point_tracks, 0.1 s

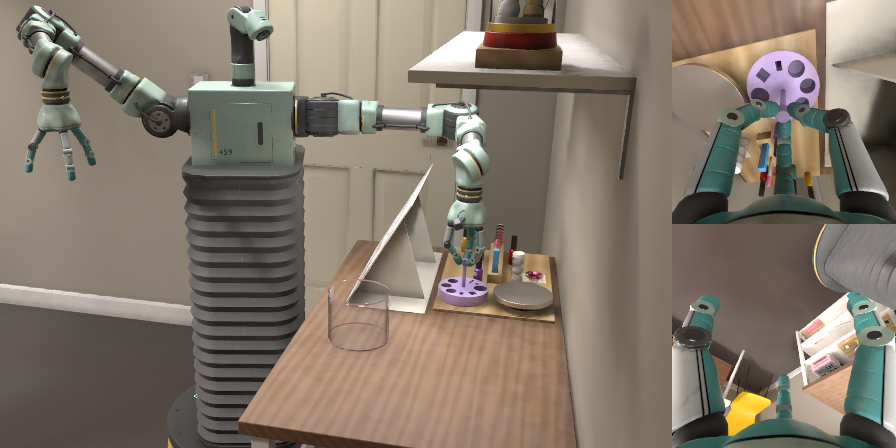R -632 -132 1671, -1 95 31, 100 0 0, 142, tips 0 -82 147, 71 41 147, -71 41 147. L 310 85 1731, -1 95 31, -100 2 -8, 11, tips 0 13 146, 13 -8 146, -12 -7 146. Base. Camera 730, 1 -95 -31
0: (57.3, 114.8, 1.634)
1: (28.3, 166.0, 1.671)
2: (98.1, 166.4, 1.672)
3: (0.000, -0.082, 0.147)
4: (0.071, 0.041, 0.147)
5: (-0.071, 0.041, 0.147)
10: (467.2, 210.5, 1.693)
11: (457.4, 258.2, 1.729)
12: (470.2, 258.0, 1.732)
13: (0.000, 0.013, 0.146)
14: (0.013, -0.008, 0.146)
15: (-0.012, -0.007, 0.146)
base: (0.000, 0.000, 0.000)

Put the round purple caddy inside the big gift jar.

0: (57.2, 114.8, 1.634)
1: (28.2, 166.0, 1.671)
2: (98.1, 166.3, 1.672)
10: (468.1, 194.9, 1.681)
11: (460.8, 243.3, 1.717)
12: (469.0, 243.1, 1.719)
13: (0.000, -0.003, 0.137)
14: (-0.007, 0.004, 0.133)
15: (0.008, 0.005, 0.132)
